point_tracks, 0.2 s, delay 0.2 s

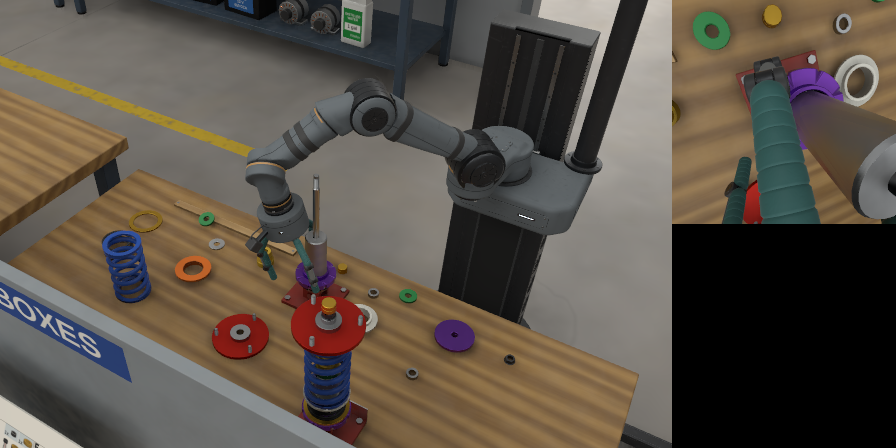R -75 112 1534, 22 75 62, 98 -14 -17, 120. Base. Camera 1159, 2 -76 -65
0: (288.1, 233.2, 1.459)
1: (272.1, 276.7, 1.546)
2: (332.3, 268.6, 1.522)
base: (0.000, 0.000, 0.000)

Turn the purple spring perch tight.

0: (296.5, 247.9, 1.425)
1: (284.3, 301.5, 1.489)
2: (327.2, 259.7, 1.545)
